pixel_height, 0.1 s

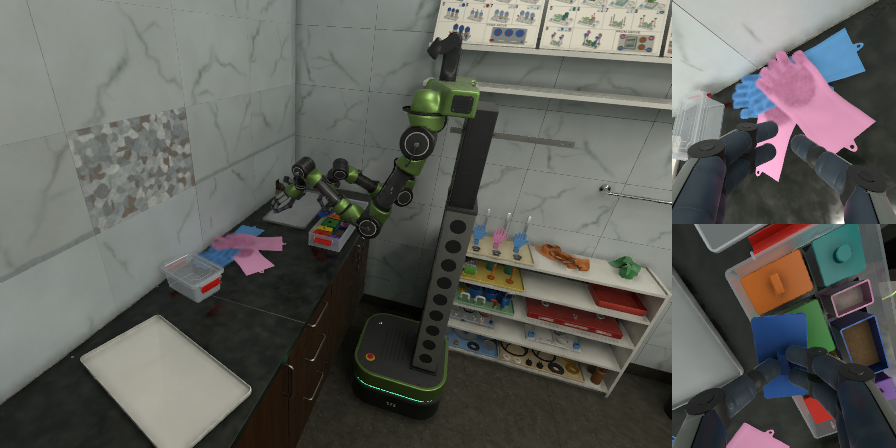R -4 749 1578, 0 100 -2, 78 -1 -63, 5, tips 0 -12 145, 12 10 147, -12 10 147. L -214 671 1389, -67 74 -8, 50 52 69, 12, tips 0 15 145, 12 -14 147, -12 -14 146. Base. Camera 866, 3 46 89, 100 -6 0

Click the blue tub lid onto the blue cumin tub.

R335215112499473499495t500508497i500492497m500492497 L276208195t500500500i500500500m500500500 B500500500
